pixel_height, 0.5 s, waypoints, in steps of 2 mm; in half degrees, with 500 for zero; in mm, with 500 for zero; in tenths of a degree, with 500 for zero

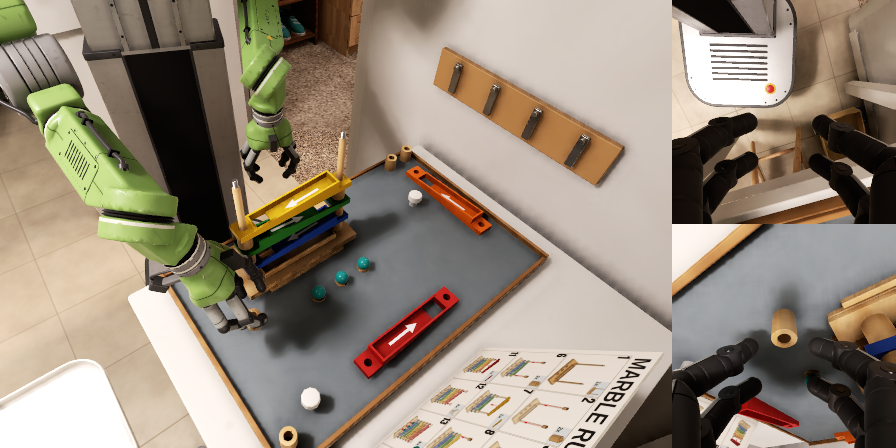R -104 608 337, 42 91 6, -14 0 99, 40, tips 19 -28 147, 18 28 146, -18 28 146, -18 -28 147. L -111 650 706, -3 100 8, 95 1 31, 44, tips 18 30 147, 18 -30 147, -18 -30 147, -18 30 146. Base. Camera 1446, 4 76 65, 100 -6 0

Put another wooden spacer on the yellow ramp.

R259311404500500500501t500500500i500500500m500500500r500500500 L270169398500500500499t500500500i500500500m500500500r500500500 B500500500
